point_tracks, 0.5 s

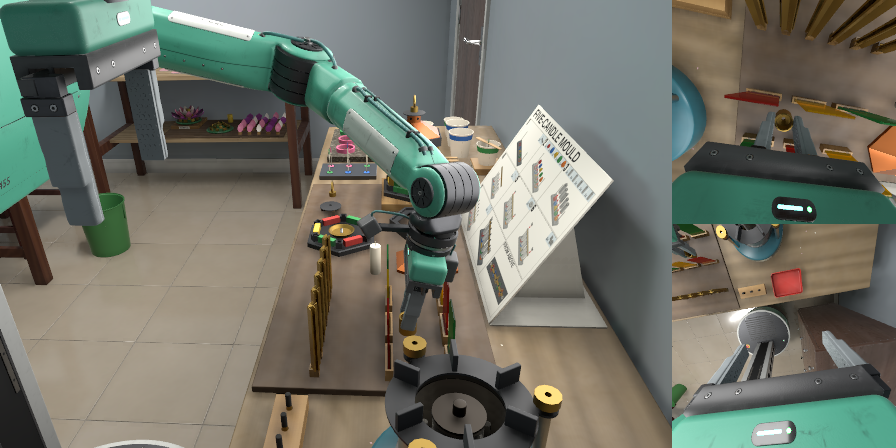R -159 -39 401, 3 89 45, -7 46 -89, 110. L 109 136 812, -16 87 46, 8 -45 89, 27. Base. Camera 575, -3 -89 -45
0: (81.5, -4.0, 0.346)
1: (153.7, 142.5, 0.458)
2: (78.1, 208.7, 0.343)
10: (427.0, 245.5, 0.757)
11: (407.0, 304.5, 0.833)
12: (408.2, 323.1, 0.792)
base: (0.000, 0.000, 0.000)

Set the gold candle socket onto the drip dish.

0: (80.9, -4.1, 0.346)
1: (153.3, 142.5, 0.458)
2: (77.5, 208.5, 0.343)
10: (419.1, 177.0, 0.747)
11: (398.8, 248.8, 0.807)
12: (401.7, 255.5, 0.789)
